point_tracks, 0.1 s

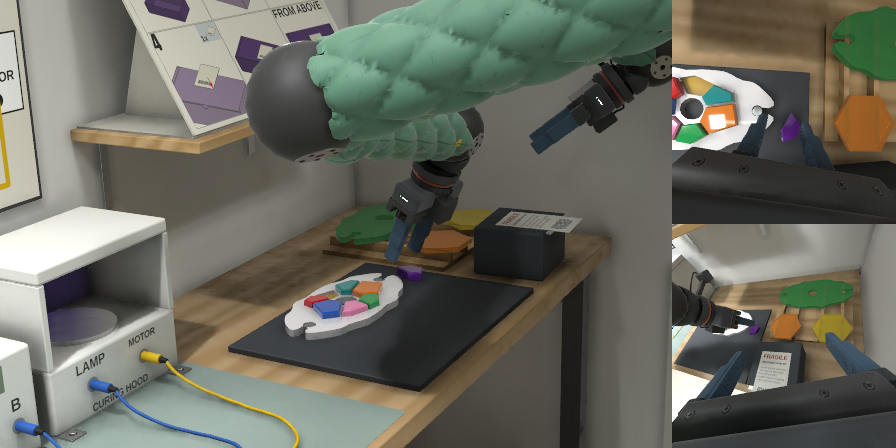R 316 -130 1736, -78 58 23, 15 -18 97, 110. L 102 36 1663, -28 80 53, 66 -24 71, 45. Camera 578, -4 -96 -29
0: (603.2, 92.0, 1.709)
1: (539.7, 144.0, 1.673)
2: (537.7, 134.9, 1.800)
10: (430.2, 181.1, 1.599)
11: (416.8, 241.6, 1.686)
12: (389.9, 252.9, 1.640)

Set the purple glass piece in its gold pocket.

0: (603.3, 92.1, 1.709)
1: (539.7, 144.1, 1.673)
2: (537.7, 134.9, 1.799)
10: (437.0, 185.7, 1.607)
11: (425.5, 245.1, 1.695)
12: (397.3, 256.3, 1.651)
